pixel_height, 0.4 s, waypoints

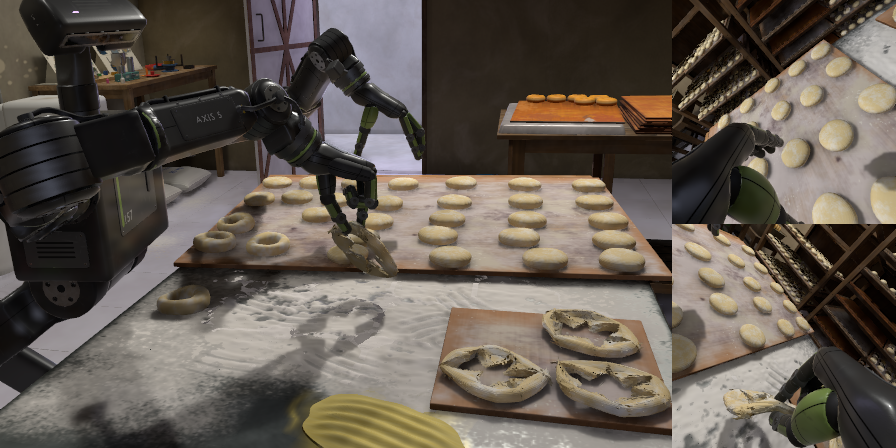R 14 303 943, 13 99 5, 93 -14 33, 1, tips 14 34 125, 17 56 126, 7 44 68, -10 41 61, -21 40 55. L 88 273 1278, 0 100 0, -99 0 11, 96, tips 15 12 123, 21 -106 124, 4 -106 125, -13 -107 122, -28 -104 102. Base. Camera 439, -1 31 95, 100 4 0

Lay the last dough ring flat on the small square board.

R446222153504539480499t501505499i501493498m500500500r500500500l500500501 L386153165 B500500500
